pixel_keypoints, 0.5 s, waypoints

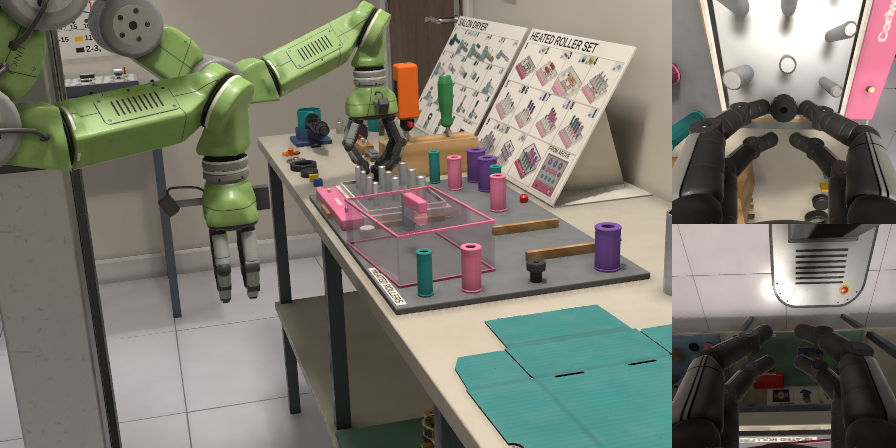R -133 83 1241, 6 95 30, -21 -28 94, 20, tips 18 -18 146, 18 18 146, -18 18 146, -18 -18 147. L 72 -111 1718, 7 96 29, -97 12 -19, 27, tips 18 22 146, 18 -21 146, -18 -13 144, -18 14 144. Base. Camera 1245, -6 -95 -29

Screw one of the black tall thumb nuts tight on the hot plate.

R393463500403597502399584498t500500500i500500500m500500500r500500500 L539315498529412498556408499t500500500i500500500m500492502r500507502 B500500500
